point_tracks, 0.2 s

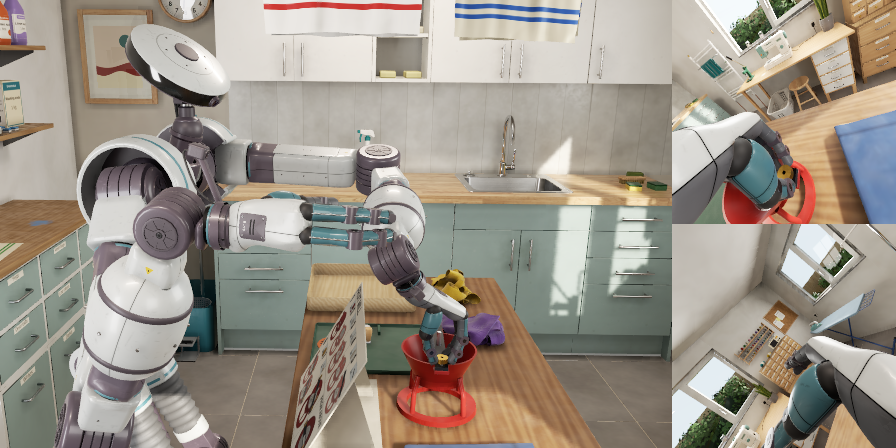R 25 -14 906, 86 -7 50, 50 20 -84, 119, tips 21 -14 152, 30 130 154, 6 130 155. L 228 280 1405, -2 96 27, -92 9 -38, 19, tips 22 -37 153, 34 -76 155, 9 -77 154. Base. Camera 1612, 1 -97 -26
0: (273.6, 218.2, 0.846)
1: (328.1, 204.0, 0.964)
2: (380.8, 222.9, 0.847)
3: (0.021, -0.014, 0.152)
4: (0.030, 0.130, 0.154)
5: (0.006, 0.130, 0.155)
10: (444.5, 301.5, 1.373)
11: (433.3, 355.2, 1.398)
12: (448.8, 352.2, 1.413)
13: (0.022, -0.037, 0.153)
14: (0.034, -0.076, 0.155)
15: (0.009, -0.077, 0.154)
base: (0.000, 0.000, 0.000)

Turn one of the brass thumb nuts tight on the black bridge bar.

0: (273.6, 217.5, 0.847)
1: (328.0, 203.5, 0.965)
2: (380.7, 222.3, 0.848)
10: (444.1, 300.9, 1.374)
11: (435.4, 353.0, 1.406)
12: (446.6, 353.5, 1.404)
13: (0.022, -0.045, 0.151)
14: (0.033, -0.070, 0.154)
15: (0.008, -0.074, 0.153)
